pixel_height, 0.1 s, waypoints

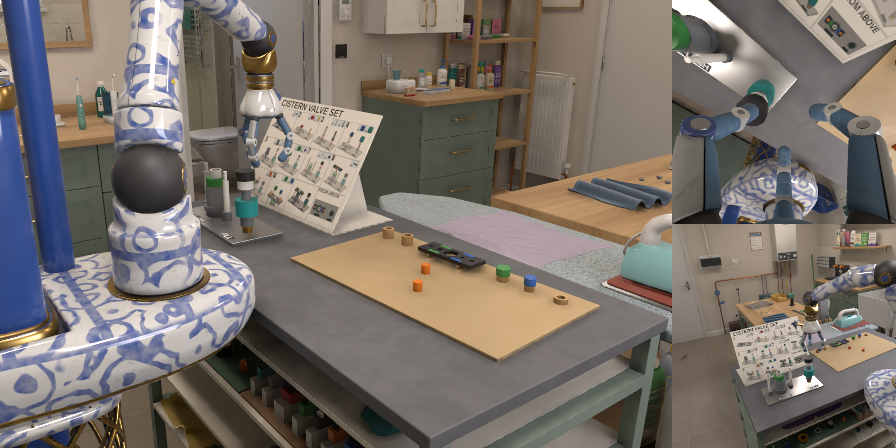R -160 311 1393, 0 100 0, 70 0 -71, 65, tips 0 -41 146, 35 20 146, -35 20 146. Base. Camera 503, 0 32 95, 100 0 0

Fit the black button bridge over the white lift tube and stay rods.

R310173160499439499501t500500500i500500500m500500500 B500500500
